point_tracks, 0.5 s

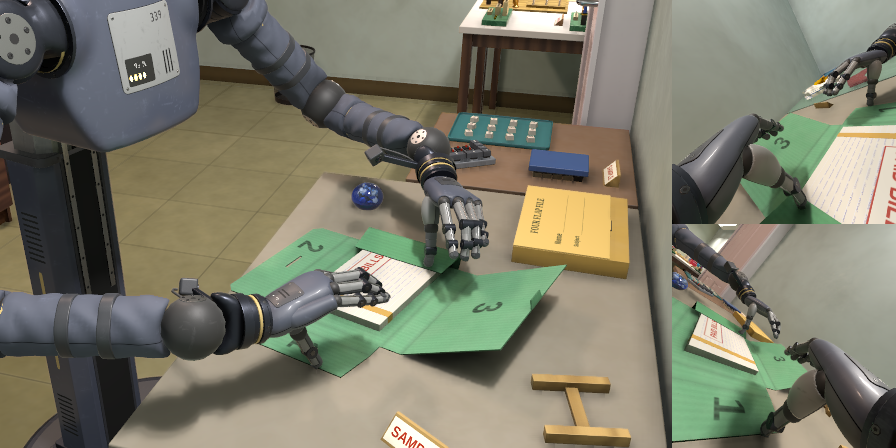R 10 131 1024, 59 51 62, 62 -78 5, 96, tips 13 -14 122, 21 106 124, 4 106 125, -13 107 122, -28 103 103. L 160 48 1174, -4 98 -17, -25 15 95, 96, tips 14 10 122, 21 -106 124, 4 -106 125, -12 -107 122, -28 -103 103. Base. Camera 1392, 0 -89 -45
0: (285.0, 279.7, 0.949)
1: (315.1, 357.1, 1.021)
2: (370.0, 287.8, 1.027)
3: (0.013, -0.014, 0.122)
4: (0.021, 0.106, 0.124)
5: (0.004, 0.106, 0.125)
6: (-0.013, 0.107, 0.122)
7: (-0.028, 0.103, 0.103)
10: (442.6, 177.4, 1.194)
11: (427.1, 259.1, 1.229)
12: (456.7, 250.4, 1.119)
13: (0.014, 0.010, 0.122)
14: (0.021, -0.106, 0.124)
15: (0.004, -0.106, 0.125)
16: (-0.012, -0.107, 0.122)
17: (-0.028, -0.103, 0.103)
base: (0.000, 0.000, 0.000)

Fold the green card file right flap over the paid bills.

0: (286.6, 276.8, 0.948)
1: (316.7, 354.2, 1.020)
2: (371.6, 284.8, 1.026)
3: (0.017, -0.012, 0.123)
7: (-0.028, 0.105, 0.102)
10: (442.8, 182.7, 1.200)
11: (427.8, 264.2, 1.234)
12: (456.8, 254.9, 1.123)
13: (0.008, 0.014, 0.120)
16: (-0.013, -0.107, 0.121)
17: (-0.028, -0.104, 0.102)
